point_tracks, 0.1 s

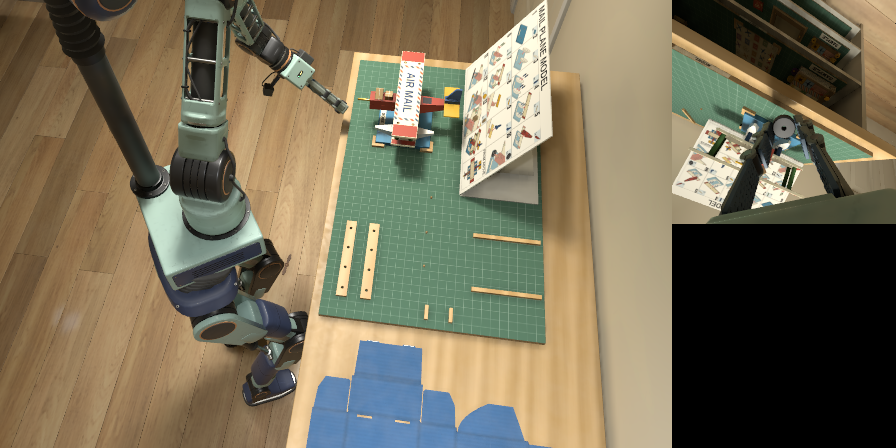R 1 -314 1620, 69 44 57, -40 -43 81, 35. Base. Camera 2176, -1 -50 -87
0: (301.9, 75.9, 1.551)
1: (339.5, 105.2, 1.598)
2: (331.1, 99.4, 1.642)
base: (0.000, 0.000, 0.000)

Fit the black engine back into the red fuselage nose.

0: (295.0, 79.5, 1.566)
1: (338.1, 101.0, 1.595)
2: (331.5, 101.0, 1.636)
